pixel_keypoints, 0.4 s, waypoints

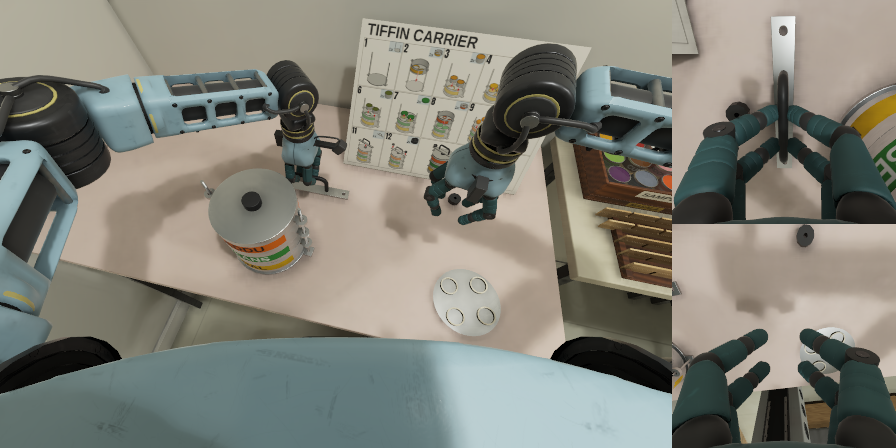R 199 -31 481, 0 46 89, 93 32 -16, 29, tips 19 -22 131, 19 22 131, -19 22 131, -19 -22 131. L -69 -110 643, 0 45 89, -24 87 -44, 3, tips 19 9 130, 19 -11 131, -19 -10 130, -19 9 130. Base. Head 0 63. Camera 575, 0 -45 -89

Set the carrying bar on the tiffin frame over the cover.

R648402500600463501631479499t500499501i500500500m500500500r500500500 L460348435467415448469407444t500481489i500530481m500528483r500472483 B500500500 E500499
